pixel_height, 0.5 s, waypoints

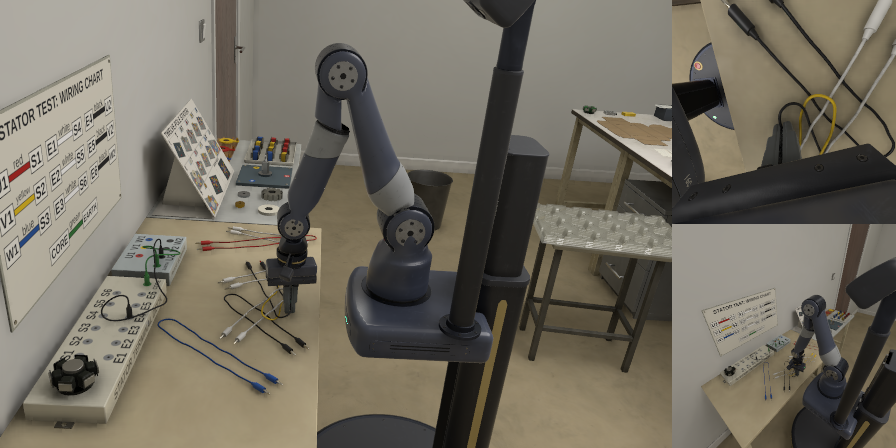R -52 779 1205, 0 100 0, -97 0 -22, 2. Base. Camera 794, 3 42 91, 100 -7 0

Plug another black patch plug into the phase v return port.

R290292093500500500499 B500500500
